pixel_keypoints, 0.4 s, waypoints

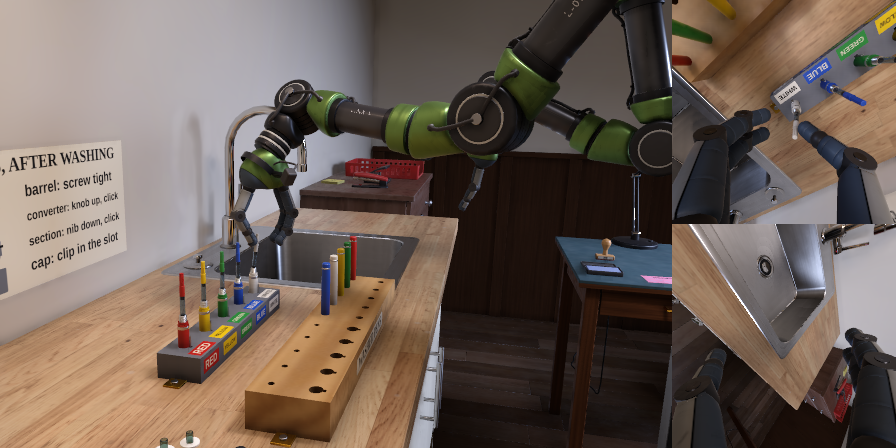R 256 -104 1359, -58 58 57, -53 -80 28, 126, tips 0 -75 146, 12 74 147, -12 74 147. L -126 22 1028, -2 98 20, -83 9 -55, 30, tips 0 24 145, 12 -23 147, -12 -23 146. Base. Camera 365, 2 -98 -20

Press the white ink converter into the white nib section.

R645382500626469500590397500i500500500m500500500 L424404495415508497437504494t500500500i500500500m500501500 B500501500
